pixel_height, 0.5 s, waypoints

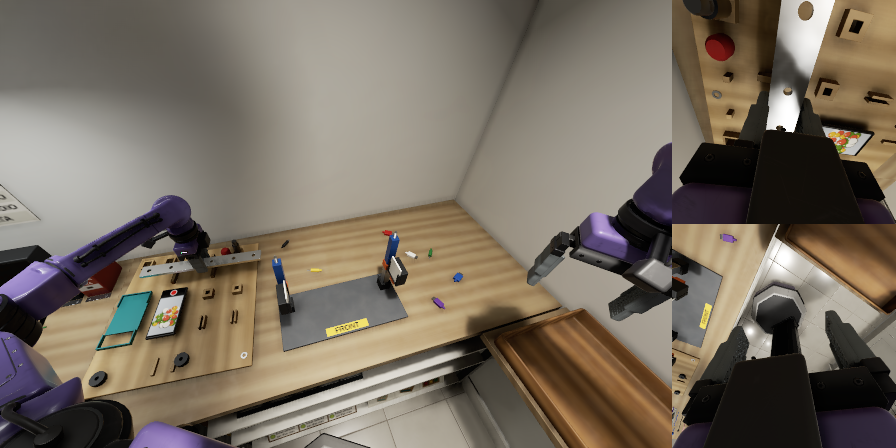R 363 326 197, 0 100 0, 84 0 -55, 94. L -407 596 456, -1 100 0, 19 0 -98, 35. Base. Camera 684, 0 69 73, 100 0 0

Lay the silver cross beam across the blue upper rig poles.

R574290357 L246246195500497499465 B500500500
